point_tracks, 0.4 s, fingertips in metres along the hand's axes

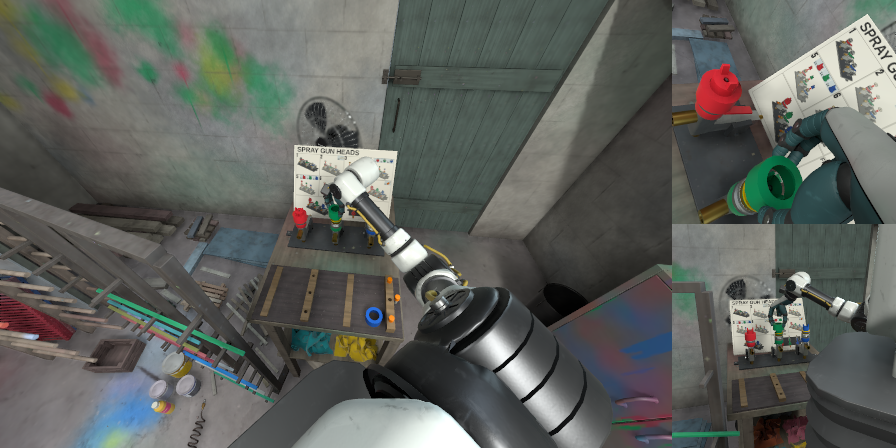R -3 -53 800, -1 70 71, -54 -60 59, 44, tips 15 16 124, 24 74 126, 6 75 125, -10 43 56, -22 42 51. Base. Head -40 45. Camera 1538, 0 -70 -71
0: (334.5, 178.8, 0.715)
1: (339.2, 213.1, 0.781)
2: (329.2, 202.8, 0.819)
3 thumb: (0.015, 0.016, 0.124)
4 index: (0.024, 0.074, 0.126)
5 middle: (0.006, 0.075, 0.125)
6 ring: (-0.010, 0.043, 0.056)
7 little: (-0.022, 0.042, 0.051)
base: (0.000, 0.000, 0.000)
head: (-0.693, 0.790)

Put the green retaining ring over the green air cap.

0: (334.6, 181.9, 0.723)
1: (338.0, 214.3, 0.794)
2: (330.4, 206.4, 0.822)
3 thumb: (0.017, 0.035, 0.120)
4 index: (0.023, 0.062, 0.124)
5 middle: (0.006, 0.067, 0.123)
6 ring: (-0.010, 0.042, 0.056)
